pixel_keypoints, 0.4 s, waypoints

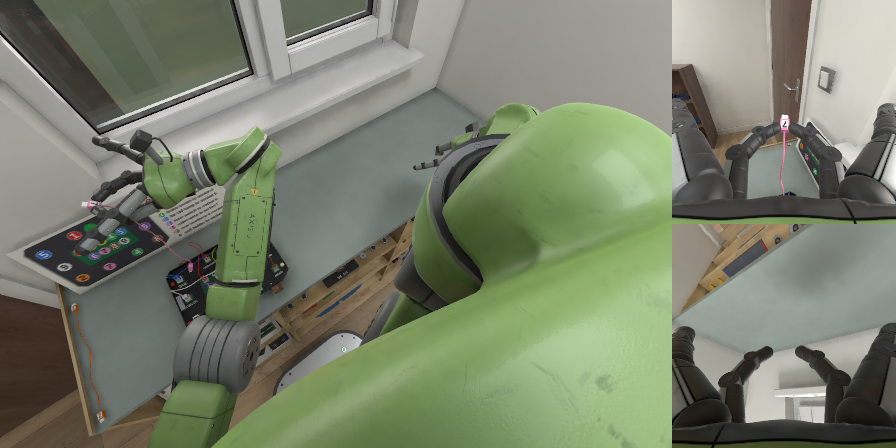R 322 -186 768, -7 -1 100, -99 12 -7, 126, tips 18 -98 131, 18 104 128, -18 21 146, -18 -22 147. L -376 -41 419, -95 28 -12, -31 -83 47, 126, tips 18 102 129, 18 -104 128, -18 -11 146, -18 13 147. Base. Camera 788, 0 -49 -87

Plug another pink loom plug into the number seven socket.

R636383500t500500500i500500500m500500501r500500500 L309445476t500500500m501507497r498494497 B500500500
